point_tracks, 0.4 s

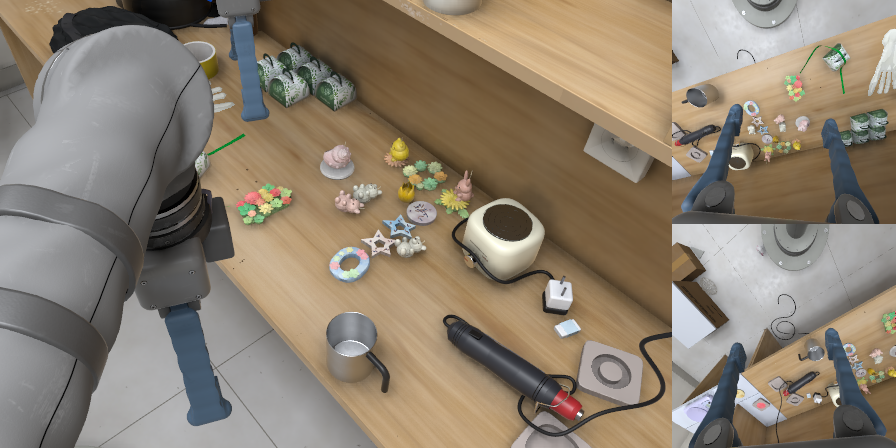R -121 99 530, -1 66 75, -28 -72 63, 124. L -118 -192 808, 1 66 75, -22 -73 65, 124. Camera 767, 1 -66 -75
0: (168.9, 250.2, 0.440)
1: (208.3, 412.2, 0.484)
2: (185.7, 273.0, 0.575)
10: (234.5, -6.1, 0.718)
11: (240.1, 49.6, 0.854)
12: (254.2, 111.9, 0.761)

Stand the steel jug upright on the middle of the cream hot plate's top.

0: (168.8, 250.2, 0.440)
1: (208.2, 412.2, 0.484)
2: (185.6, 273.0, 0.575)
10: (223.6, 29.8, 0.717)
11: (269.2, 77.8, 0.849)
12: (230.7, 146.7, 0.761)
